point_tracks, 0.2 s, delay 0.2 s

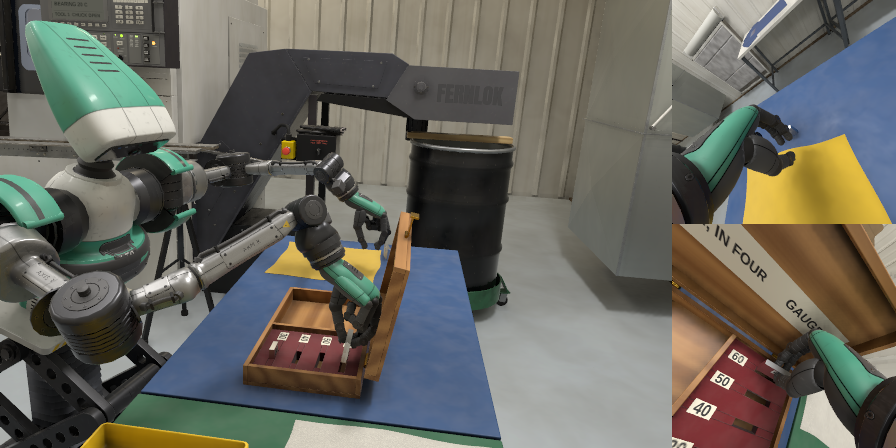R 23 187 902, -16 97 21, 98 18 -9, 4, tips 16 36 124, 24 55 125, 7 55 125, -10 43 56, -22 42 51. L 89 50 1387, 1 96 28, -100 3 -5, 17, tips 15 -31 124, 24 -63 126, 6 -63 125, -10 -40 66, -21 -39 59. Base. Camera 1344, 5 -96 -27
0: (361.4, 267.4, 0.878)
1: (342.0, 334.7, 0.904)
2: (356.3, 337.6, 0.901)
3: (0.016, 0.036, 0.124)
4: (0.024, 0.055, 0.125)
5: (0.007, 0.055, 0.125)
6: (-0.010, 0.043, 0.056)
7: (-0.022, 0.042, 0.051)
10: (370.3, 196.9, 1.354)
11: (362.8, 243.0, 1.386)
12: (377.2, 242.6, 1.388)
13: (0.015, -0.031, 0.124)
14: (0.024, -0.063, 0.126)
15: (0.006, -0.063, 0.125)
16: (-0.010, -0.040, 0.066)
17: (-0.021, -0.039, 0.059)
base: (0.000, 0.000, 0.000)

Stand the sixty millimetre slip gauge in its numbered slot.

0: (361.0, 267.0, 0.878)
1: (342.8, 334.5, 0.904)
2: (354.7, 337.0, 0.902)
3: (0.018, 0.050, 0.119)
4: (0.022, 0.047, 0.122)
5: (0.006, 0.050, 0.122)
10: (380.9, 191.4, 1.438)
11: (373.9, 235.0, 1.470)
12: (387.3, 234.4, 1.473)
14: (0.024, -0.062, 0.126)
16: (-0.010, -0.040, 0.065)
